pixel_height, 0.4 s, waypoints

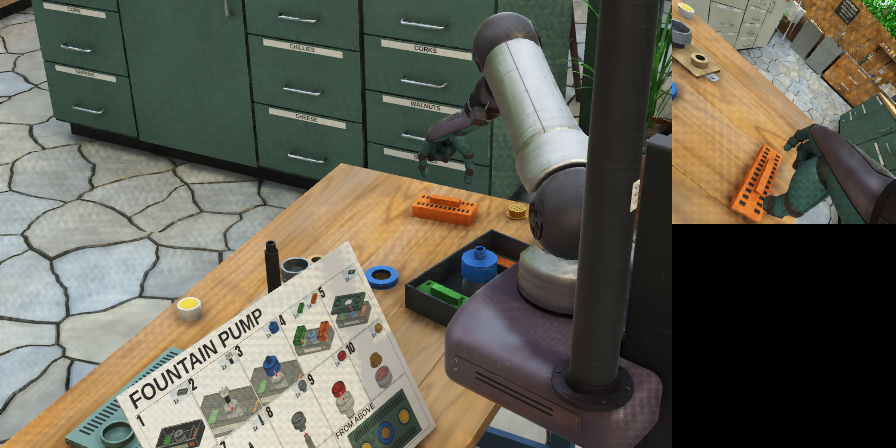R 170 925 1766, 0 100 0, -91 0 40, 48, tips 15 4 124, 15 89 125, 6 43 74, -10 40 66, -21 39 59. Base. Camera 1017, -2 50 86, 100 4 0

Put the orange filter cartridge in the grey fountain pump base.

R444196042500500500501t500500500i499500500m500500500r500500500l500500500 B500500500
